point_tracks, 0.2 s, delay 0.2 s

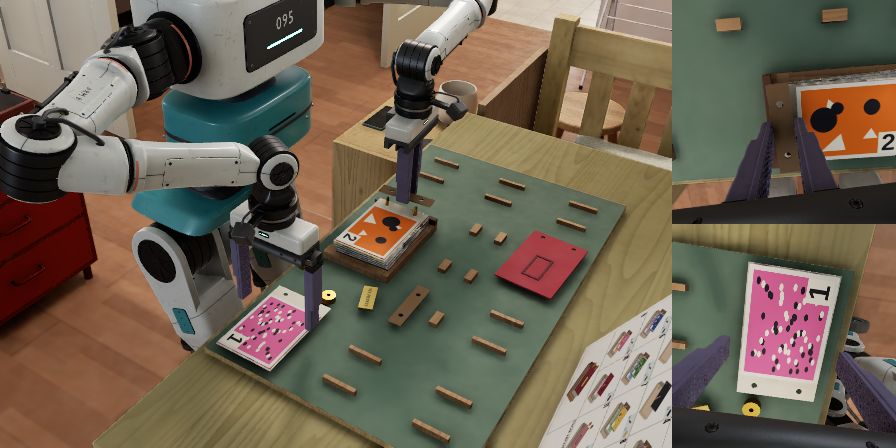R -92 126 1165, -1 81 59, -84 -33 43, 119. L 131 -60 1376, -1 81 58, -49 50 -71, 23. Base. Camera 844, 1 -81 -58
0: (273.8, 242.6, 1.095)
1: (313.3, 320.6, 1.134)
2: (241.5, 287.3, 1.195)
10: (410.6, 133.6, 1.306)
11: (400.9, 196.3, 1.360)
12: (410.7, 185.3, 1.391)
base: (0.000, 0.000, 0.000)

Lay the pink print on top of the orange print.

0: (273.9, 242.3, 1.095)
1: (313.4, 320.4, 1.134)
2: (241.5, 287.3, 1.195)
10: (405.8, 134.1, 1.309)
11: (397.0, 195.3, 1.368)
12: (405.7, 187.1, 1.390)
